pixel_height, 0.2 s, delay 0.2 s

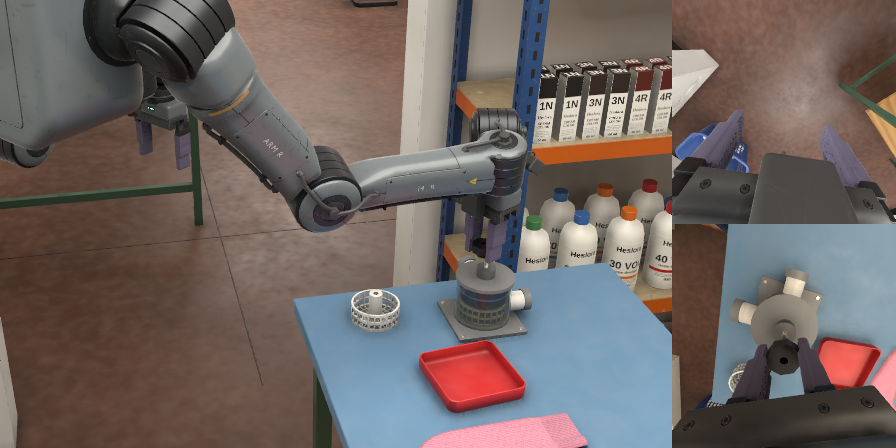R 255 832 1426, 0 100 1, 65 0 -76, 34. L -327 866 1832, 0 100 0, 79 0 -61, 94. Base. Camera 975, 1 49 87, 100 -2 0

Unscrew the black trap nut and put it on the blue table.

R439264137500580501466 L163154110 B500500500
